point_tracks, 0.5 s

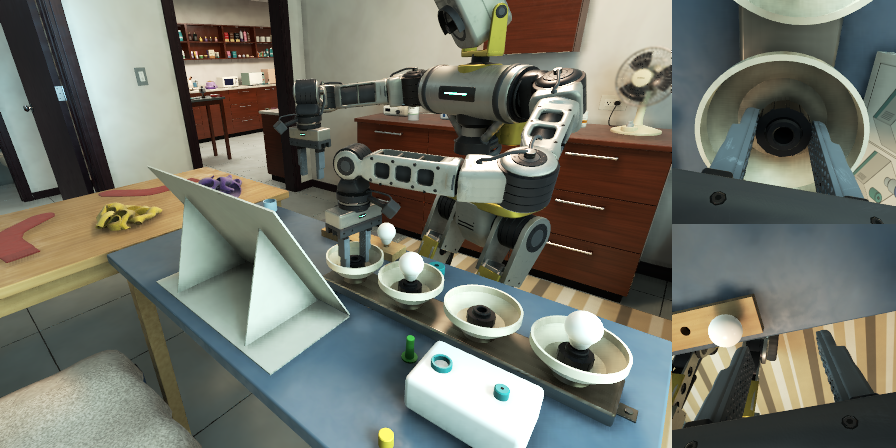R -66 -141 1018, 4 92 40, -74 -24 63, 53. L 40 75 777, 3 92 40, -78 27 -56, 42. Base. Camera 450, -4 -92 -40
0: (308.0, 126.9, 0.970)
1: (320.6, 173.6, 0.995)
2: (301.9, 169.5, 1.041)
10: (353.1, 205.0, 0.729)
11: (342.5, 263.6, 0.760)
12: (364.7, 253.9, 0.795)
base: (0.000, 0.000, 0.000)

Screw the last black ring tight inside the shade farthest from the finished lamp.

0: (308.0, 126.9, 0.970)
1: (320.6, 173.6, 0.995)
2: (301.8, 169.5, 1.041)
10: (353.2, 205.1, 0.729)
11: (341.1, 256.7, 0.787)
12: (367.2, 260.6, 0.768)
